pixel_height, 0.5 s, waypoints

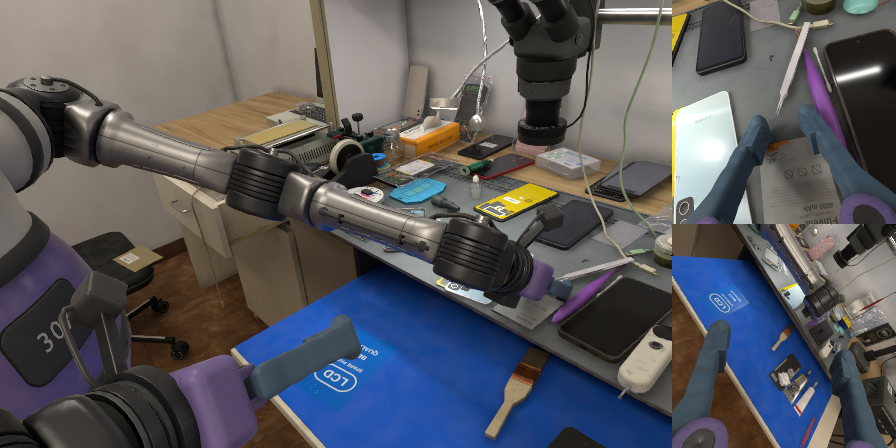R -76 255 277, 41 41 81, 87 -43 -23, 100. L 243 437 572, 63 61 48, 61 0 -80, 29. Camera 455, -6 47 88, 99 13 0

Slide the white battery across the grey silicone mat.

R280358200 L533291020500500500500
